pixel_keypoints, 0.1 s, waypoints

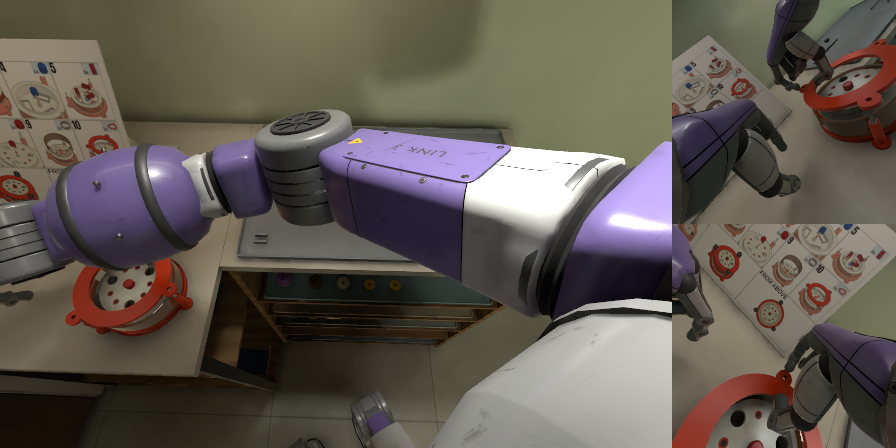R -349 33 522, 0 50 86, -29 -83 48, 20, tips 17 22 108, 18 69 109, 6 45 62, -10 43 56. L -478 89 499, 10 34 94, -47 85 -26, 22, tips 15 -21 124, 15 -72 125, 6 -43 74, -10 -40 66. Base. Head -29 60. Camera 534, 0 -51 -86

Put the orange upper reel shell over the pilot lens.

R237471497291536509291517494t502514494i502486493m500500500r500500500 L121558500192599501209567499t500500500i500501500m500500500r500500500 B500500500 E497496
